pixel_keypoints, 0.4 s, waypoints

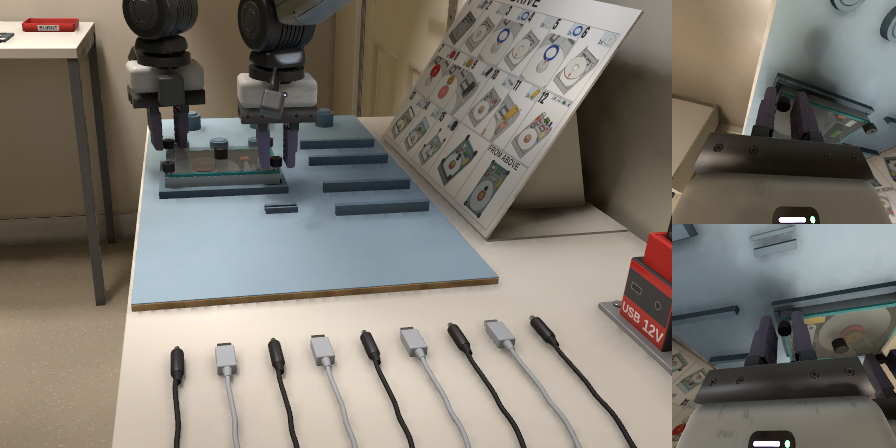R -78 -90 922, -4 92 40, -98 5 -21, 21. L -232 -120 978, -4 92 40, 92 -12 37, 22. Base. Camera 347, 3 -92 -40

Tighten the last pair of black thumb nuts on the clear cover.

R439259500447397497431397502 L328240500341369496326371504 B500500500
